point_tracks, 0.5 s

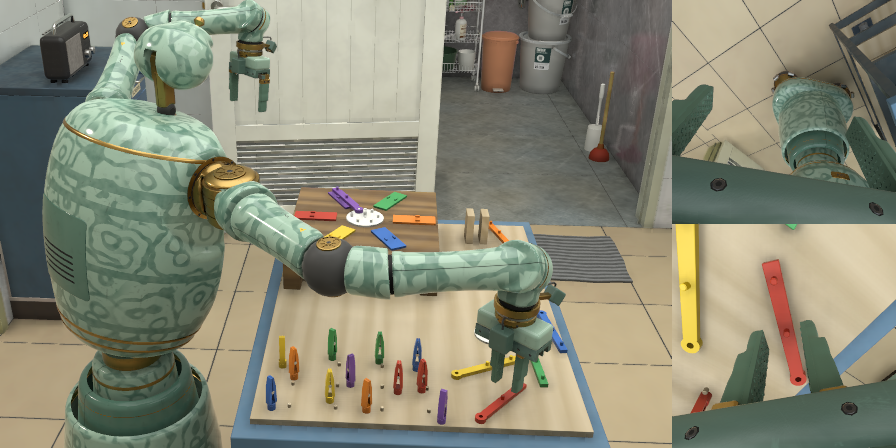R 277 250 1314, -1 89 46, 72 32 -61, 28. L -226 -314 2084, -8 92 38, 68 33 -66, 110. Base. Camera 864, 1 -90 -44
0: (514.3, 315.8, 1.259)
1: (493.9, 371.5, 1.329)
2: (519.0, 384.5, 1.299)
10: (248.8, 53.7, 2.038)
11: (262.5, 106.5, 2.042)
12: (231.8, 94.7, 2.127)
base: (0.000, 0.000, 0.000)

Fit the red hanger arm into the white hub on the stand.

0: (514.2, 321.3, 1.260)
1: (494.3, 376.8, 1.330)
2: (519.3, 389.8, 1.300)
10: (248.6, 53.6, 2.039)
11: (262.3, 106.5, 2.042)
12: (231.6, 94.6, 2.127)
